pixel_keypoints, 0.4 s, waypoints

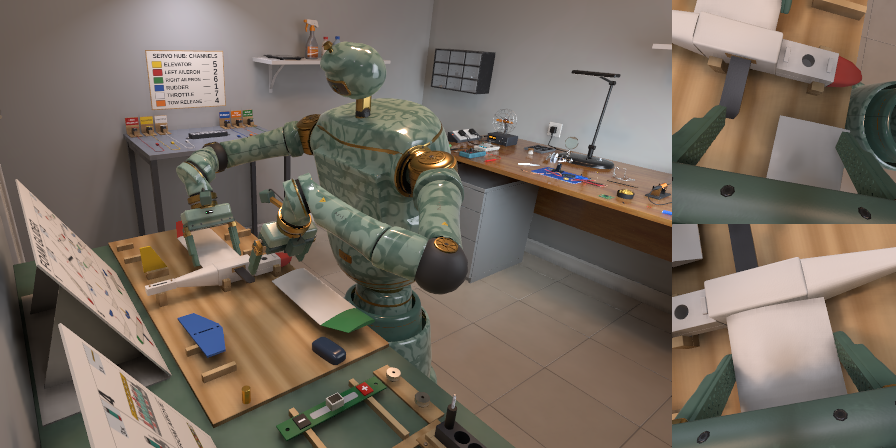R -287 78 1098, 25 97 -2, -81 20 -55, 93. L -131 83 1014, -32 65 68, 80 -19 56, 110. Base. Camera 569, 4 -92 -39

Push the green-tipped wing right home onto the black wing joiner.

R369475500402540498360555502 L479507502488545506437567504
